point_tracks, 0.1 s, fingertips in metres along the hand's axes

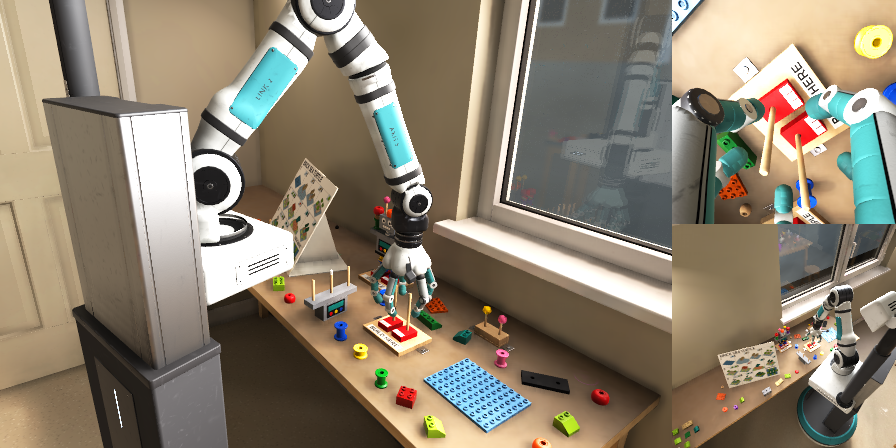R 154 180 1020, -1 93 36, -52 -31 80, 87, tips 0 -39 147, 40 -13 147, 34 47 146, -35 47 147, -39 -13 147. Base. Camera 619, 1 -94 -35
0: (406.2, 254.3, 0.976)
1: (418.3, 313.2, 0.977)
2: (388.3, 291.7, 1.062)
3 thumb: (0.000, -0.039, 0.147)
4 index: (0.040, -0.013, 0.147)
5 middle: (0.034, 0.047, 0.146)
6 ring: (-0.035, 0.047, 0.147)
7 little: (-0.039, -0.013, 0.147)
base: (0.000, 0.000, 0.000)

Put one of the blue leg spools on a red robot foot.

0: (406.9, 237.7, 0.967)
1: (417.1, 295.8, 0.973)
2: (390.4, 278.1, 1.048)
4 index: (0.037, -0.012, 0.147)
5 middle: (0.027, 0.037, 0.146)
6 ring: (-0.028, 0.038, 0.147)
7 little: (-0.037, -0.013, 0.147)
